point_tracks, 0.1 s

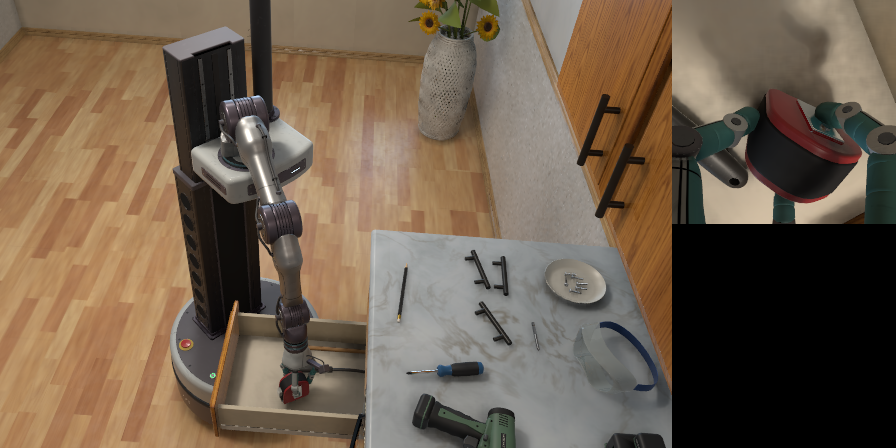R -94 405 1642, 3 85 52, -92 23 -32, 42, tips 0 -25 122, 26 15 123, -23 14 123. Camera 1461, 5 -73 -68
0: (295.2, 346.9, 1.579)
1: (309.4, 378.8, 1.652)
2: (286.7, 386.2, 1.632)
3: (0.000, -0.025, 0.122)
4: (0.026, 0.015, 0.123)
5: (-0.023, 0.014, 0.123)

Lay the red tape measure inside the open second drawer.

0: (295.3, 346.9, 1.579)
1: (306.7, 379.6, 1.649)
2: (289.4, 385.3, 1.634)
3: (0.000, -0.013, 0.118)
4: (-0.008, 0.004, 0.106)
5: (0.010, 0.003, 0.104)
